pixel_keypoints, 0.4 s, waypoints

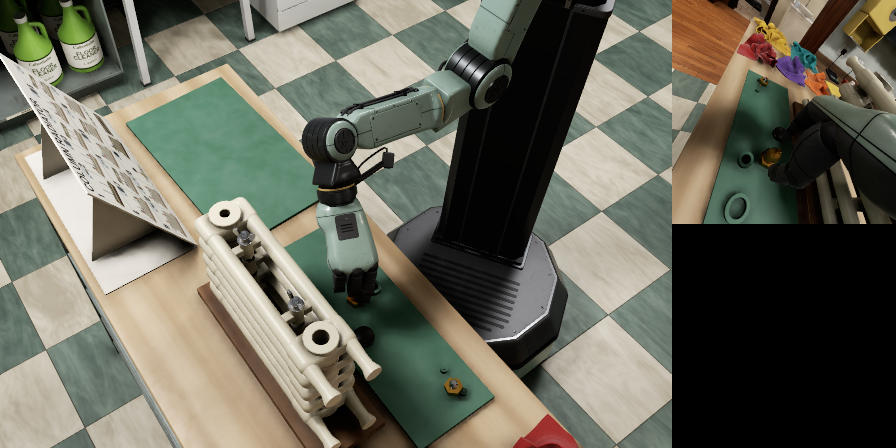R 36 99 1244, 0 61 79, 23 77 -60, 30, tips 19 22 149, 19 90 150, 8 52 89, -13 48 79. Base. Camera 1126, 0 -61 -79

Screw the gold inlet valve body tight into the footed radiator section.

R522542525516584522522615525t500500500i500500499m500500499r500500499 B500500500
